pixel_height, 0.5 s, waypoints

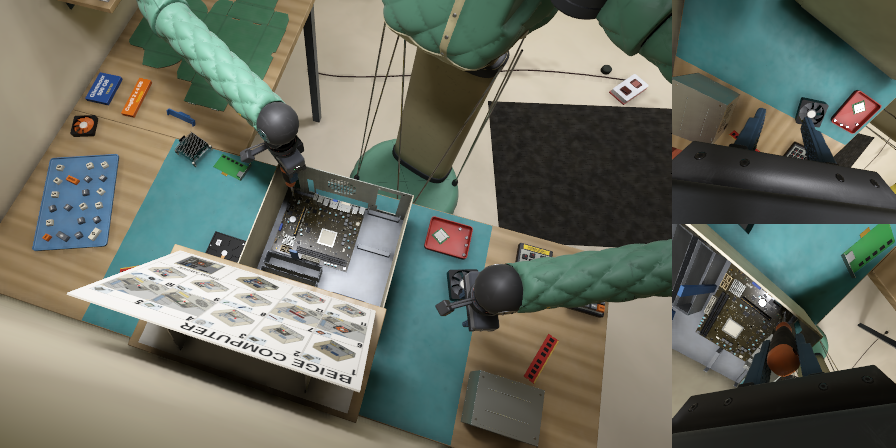R -129 952 510, 0 100 -1, -58 0 82, 32. L 278 934 159, 0 100 0, 0 0 100, 50. Base. Camera 1138, -1 93 36, 100 1 0

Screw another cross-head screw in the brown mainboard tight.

R287170186500371500469 L466309203 B500500500
